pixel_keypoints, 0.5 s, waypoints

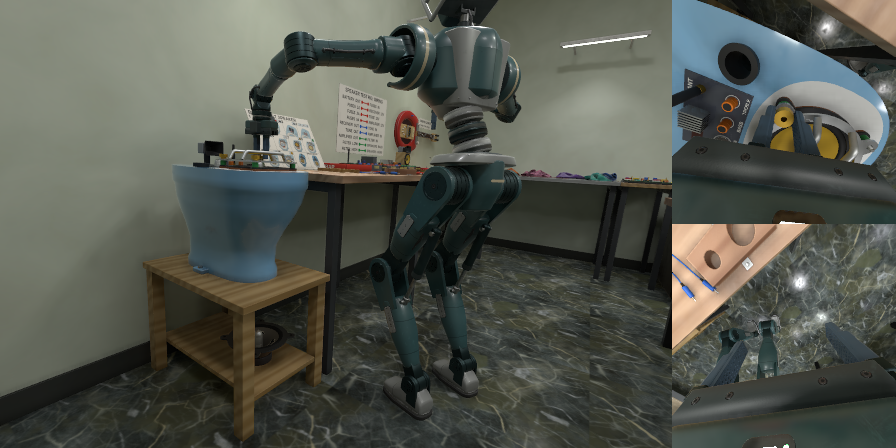R 493 -442 1558, -5 98 17, 86 -5 51, 110. L -268 -245 1213, -5 98 18, 90 12 -42, 25. Base. Camera 846, 5 -98 -18

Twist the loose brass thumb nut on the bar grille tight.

R608315500595354500615358500 L425345500424397500426397500 B500500500
